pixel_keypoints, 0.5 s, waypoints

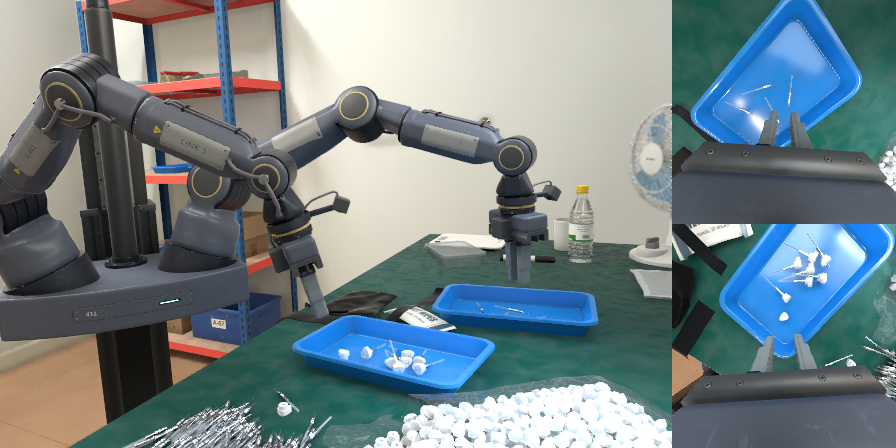R -29 130 865, 31 93 22, 21 16 -96, 28. L 341 96 1008, 9 98 18, 34 14 -93, 17. Camera 1123, -4 -98 -17

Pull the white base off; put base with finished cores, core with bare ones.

R457517500480613500485627500 L678481501687578501674571501
